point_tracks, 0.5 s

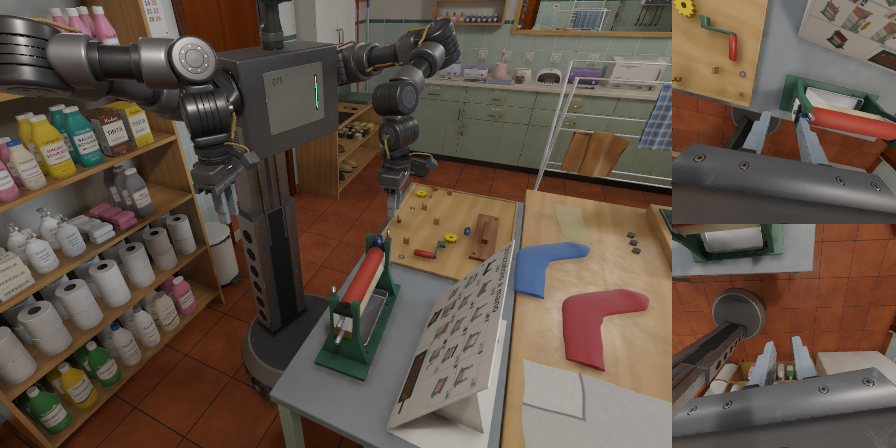R -222 -21 740, 3 83 55, -25 54 -80, 24. L 155 -42 959, 3 84 54, -39 51 -76, 38. Base. Camera 1614, -3 -83 -55
0: (215.5, 158.5, 0.673)
1: (232.8, 207.3, 0.757)
2: (222.4, 218.2, 0.722)
10: (395.5, 166.2, 0.894)
11: (389.9, 212.8, 0.937)
12: (395.7, 202.5, 0.981)
base: (0.000, 0.000, 0.000)

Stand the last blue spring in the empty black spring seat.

0: (217.0, 158.1, 0.674)
1: (234.0, 206.9, 0.757)
2: (223.6, 217.8, 0.722)
10: (436.2, 157.9, 0.988)
11: (429.1, 200.5, 1.032)
12: (433.1, 191.7, 1.075)
